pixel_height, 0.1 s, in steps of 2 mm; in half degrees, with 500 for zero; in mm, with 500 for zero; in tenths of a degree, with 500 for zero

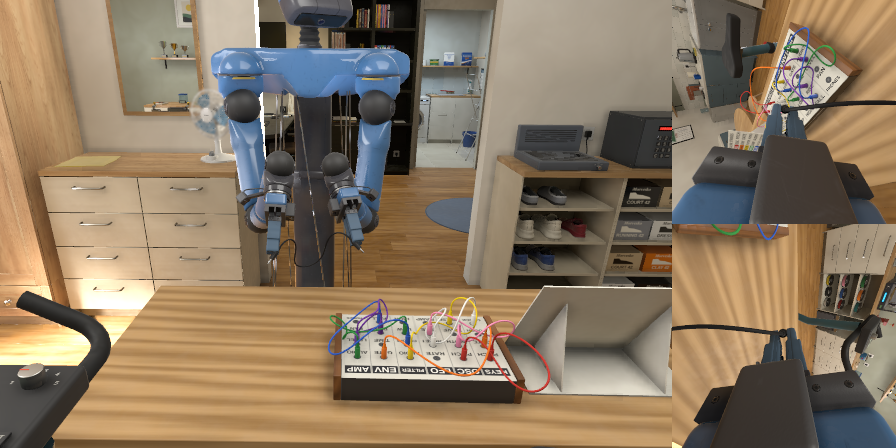R -146 414 944, -2 74 -67, 10 -67 -74, 10. L 53 411 997, 24 65 -72, -18 76 62, 10. Base. Camera 1469, 0 35 94, 100 -1 0

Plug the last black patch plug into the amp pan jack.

R273248527500502498490 L357238529500498503490 B500500500
